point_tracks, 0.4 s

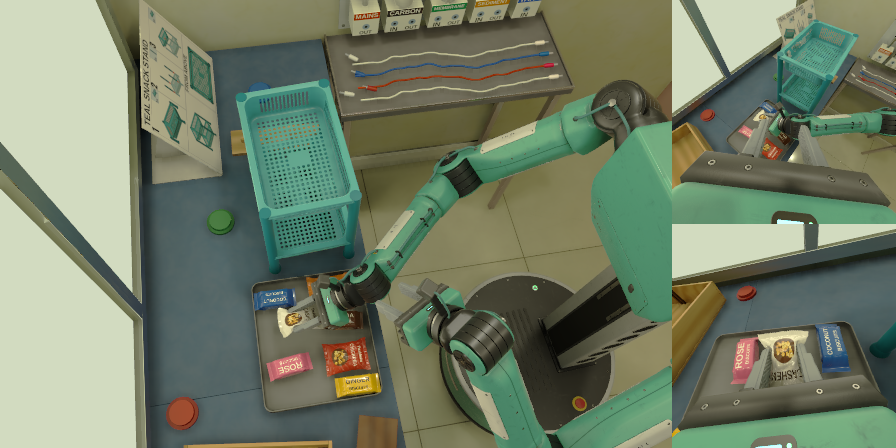R -91 225 1384, -81 45 37, -27 -85 44, 38. L 103 131 1037, -54 -21 81, 76 -53 37, 45. Base. Camera 1433, 3 -43 -90
0: (337.4, 297.8, 1.339)
1: (299.2, 330.0, 1.371)
2: (293.2, 307.4, 1.397)
10: (439.8, 320.9, 0.939)
11: (406.4, 286.9, 1.049)
12: (379.6, 308.1, 1.025)
base: (0.000, 0.000, 0.000)

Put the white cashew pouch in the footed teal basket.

0: (380.2, 284.2, 1.345)
1: (339.0, 315.6, 1.370)
2: (333.7, 293.9, 1.400)
10: (439.9, 320.3, 0.939)
11: (406.5, 286.5, 1.049)
12: (379.8, 307.7, 1.025)
base: (0.000, 0.000, 0.001)
